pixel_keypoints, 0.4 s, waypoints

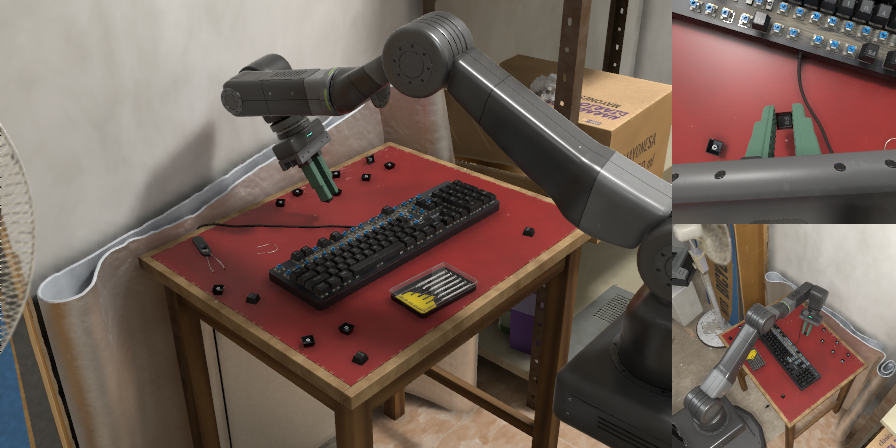R -16 -59 1431, 47 85 24, -44 46 -77, 16. Base. Camera 710, -5 -87 -49

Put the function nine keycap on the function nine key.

R483352503509446484495453493 B500500500
